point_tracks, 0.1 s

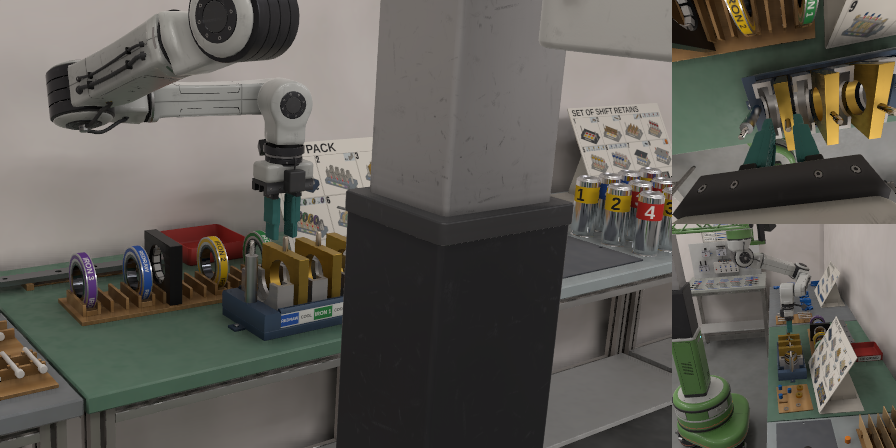R -95 11 1578, -5 96 26, 81 -12 58, 27. Base. Camera 584, 5 -97 -26
0: (282.6, 161.8, 1.547)
1: (268.9, 231.3, 1.565)
2: (291.8, 228.0, 1.592)
base: (0.000, 0.000, 0.000)

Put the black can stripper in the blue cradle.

0: (263.3, 145.5, 1.554)
1: (247.9, 215.1, 1.570)
2: (274.8, 211.7, 1.601)
